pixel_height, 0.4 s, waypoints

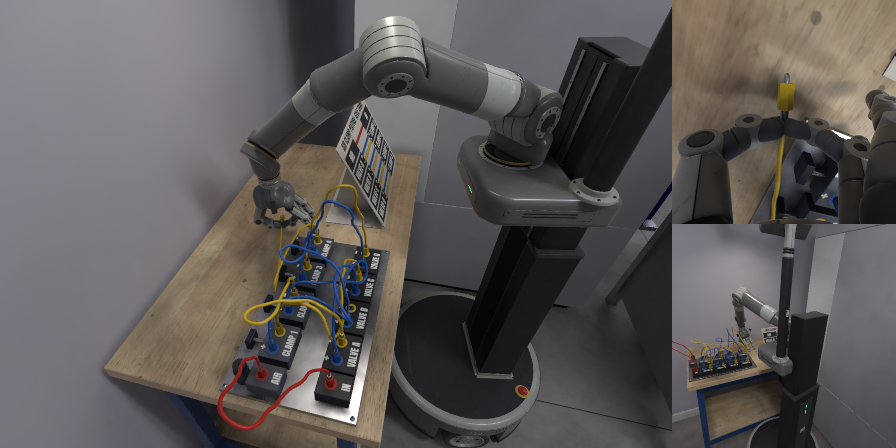R -177 700 808, 4 99 13, 99 -6 12, 0, tips 0 -11 157, 30 97 176, 0 8 160, -30 97 176. Base. Camera 747, -1 65 76, 100 2 0

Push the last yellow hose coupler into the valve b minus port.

R281224050500500500500t500507496i500496501m500487493r500496501 B500500500
